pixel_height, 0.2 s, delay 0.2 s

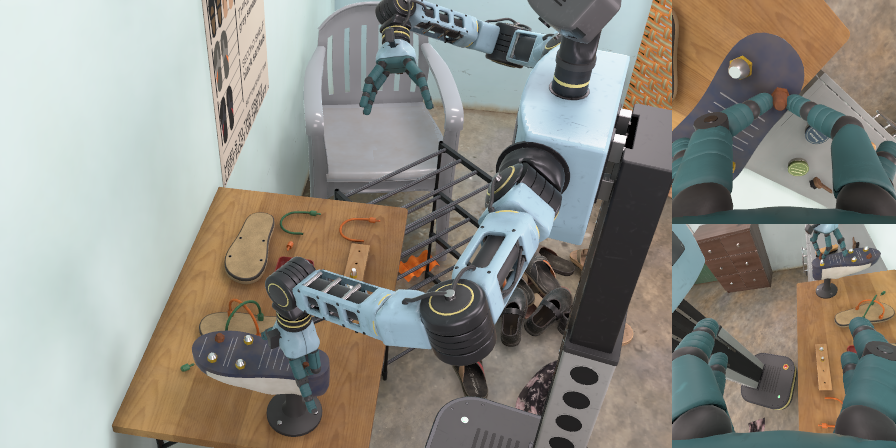R 127 923 1418, -1 51 -86, -97 19 13, 112, tips 19 -66 131, 19 66 131, -19 66 131, -19 -66 131. L -67 1157 910, 0 100 0, 48 0 -88, 10, tips 18 9 131, 19 -17 132, -19 -91 115, -19 95 113. Base. Camera 1341, 0 66 75, 100 0 0

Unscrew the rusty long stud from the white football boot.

R395101418500500500500 L296368182500499500508t500505498i500496500m500500500r500500500 B500500500
